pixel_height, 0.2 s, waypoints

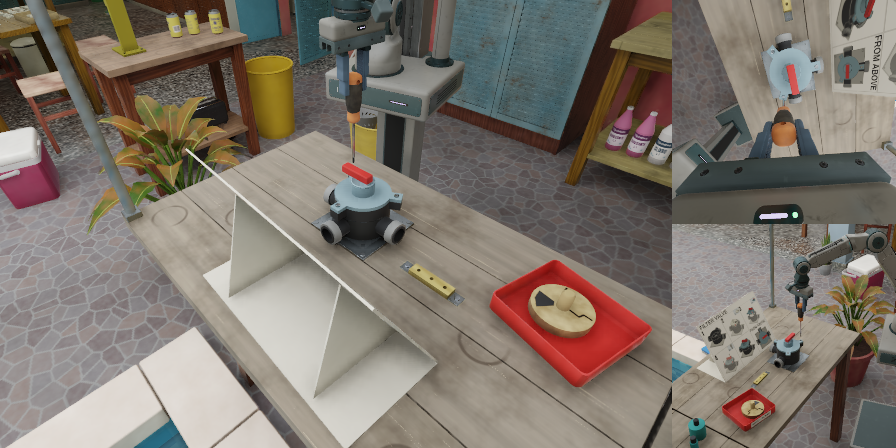R 23 292 750, 0 100 1, -82 1 -57, 30. Camera 581, -2 65 76, 100 3 0

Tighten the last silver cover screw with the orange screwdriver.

R352085289500500500490
